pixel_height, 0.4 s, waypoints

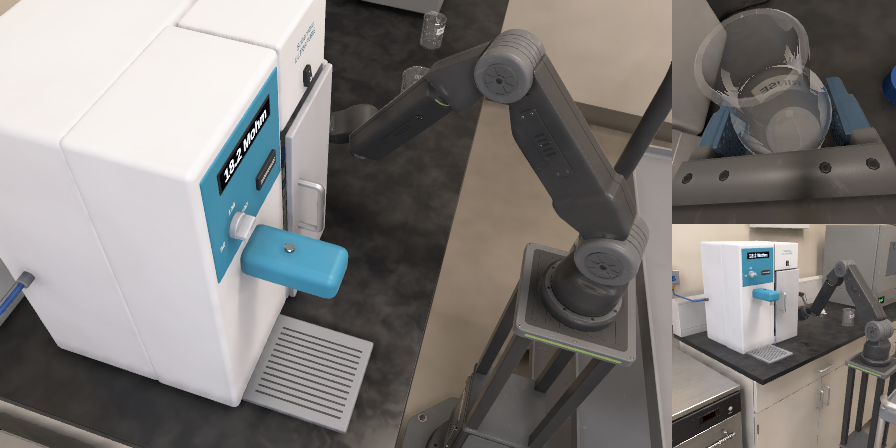R -85 773 838, -90 41 14, 16 0 99, 70. Camera 840, 4 77 64, 100 -5 0

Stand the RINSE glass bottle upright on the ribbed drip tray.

R297126116500482501489
